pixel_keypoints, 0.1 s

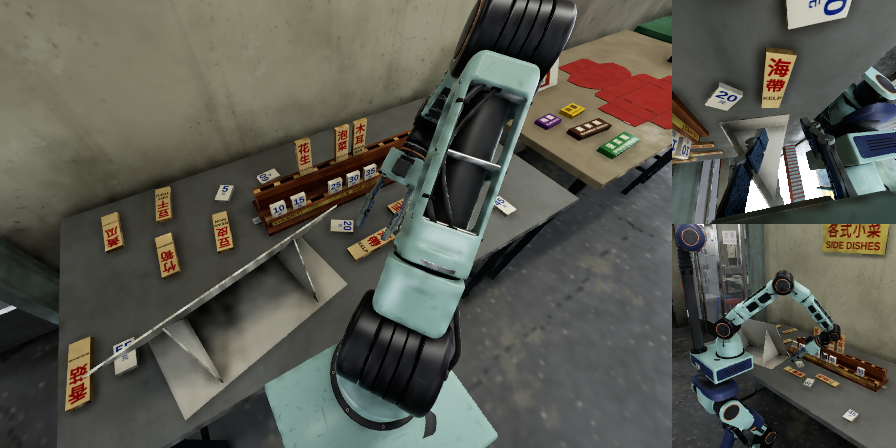R 95 3 703, -45 88 16, 82 48 -32, 59. Base. Camera 1459, 0 -60 -80

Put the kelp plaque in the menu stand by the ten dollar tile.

R569455523527495543547525527 B500500500
